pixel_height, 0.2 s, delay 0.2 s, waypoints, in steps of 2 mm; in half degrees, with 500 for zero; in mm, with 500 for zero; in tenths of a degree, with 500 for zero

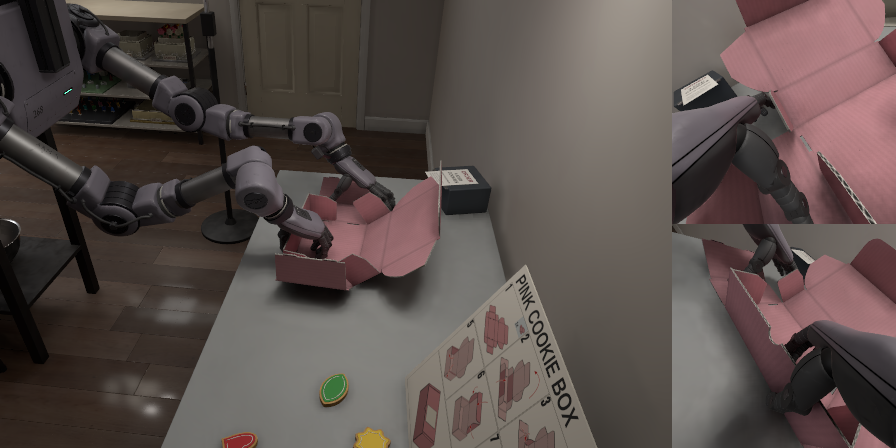R -61 689 918, -6 100 7, 93 3 37, 51, tips 15 14 124, 23 76 125, 5 82 123, -13 74 122, -34 74 109. L 62 693 1078, -9 96 -28, -96 -1 27, 96, tips 15 37 107, 29 -132 104, 5 -133 105, -19 -133 102, -45 -125 81. Base. Camera 1506, 1 56 83, 100 -2 0

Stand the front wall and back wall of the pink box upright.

R298255401500500505499t500501500i501500501m500497503r499501500l500500500 L346213411481501511500t500500500i500500500m500500500r500500500l500499500 B500499500
